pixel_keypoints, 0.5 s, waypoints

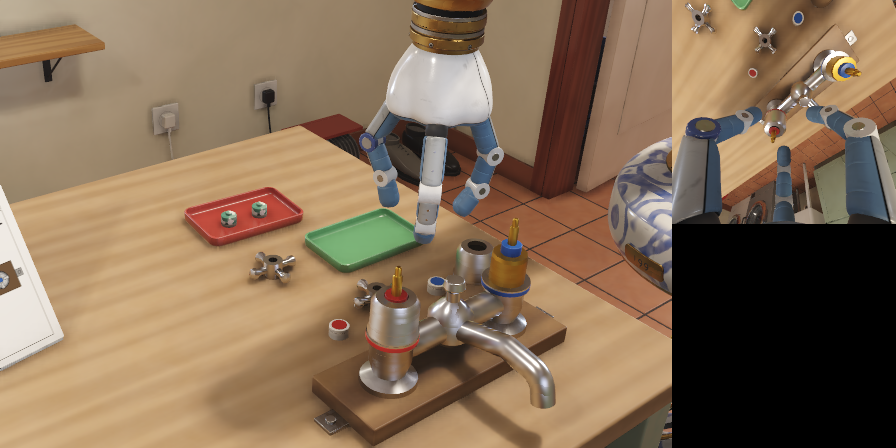R 80 -16 792, -6 87 49, 80 33 -49, 58, tips 0 -37 146, 32 18 147, -32 18 147. Camera 556, 4 -87 -50

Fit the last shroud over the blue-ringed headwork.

R656342727608475710674512717t500500500i501500500m500501500
